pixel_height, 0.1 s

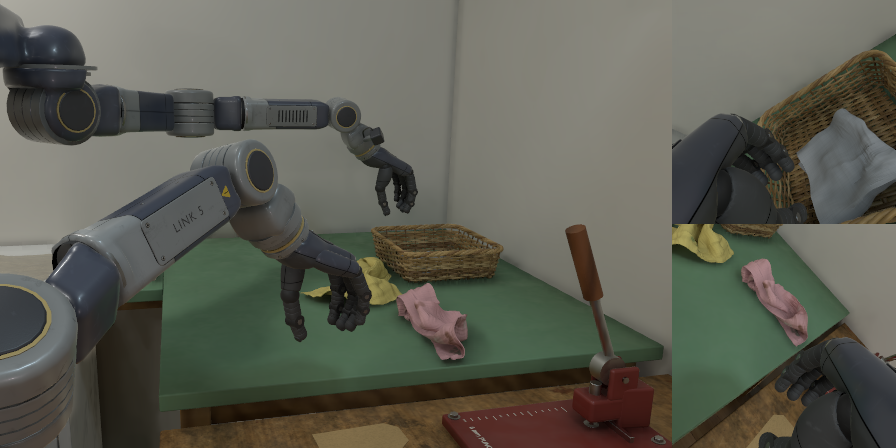R -16 287 739, 3 99 10, 77 -9 63, 40, tips 15 19 125, 21 74 126, 4 74 126, -13 75 121, -27 77 110. L 134 257 1344, 6 100 3, -91 7 -41, 30, tips 15 -24 124, 21 -69 125, 4 -69 125, -12 -70 122, -27 -72 110. Base. Camera 385, 0 21 98, 100 -2 0

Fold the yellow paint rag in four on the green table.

R316313100499502500496t500504500i500498500m500498499r500497500l500498500 L389206130500505500504t500502500i500498500m500498500r500498500l500498500 B500500500
